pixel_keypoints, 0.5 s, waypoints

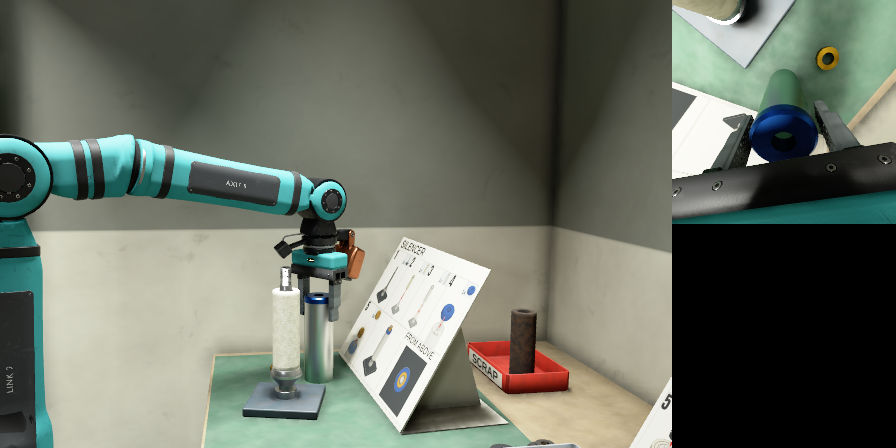R -34 174 1251, -1 99 11, -76 -8 65, 67. Camera 1268, 1 -99 -11

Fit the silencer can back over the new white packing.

R482543500491635511473629490
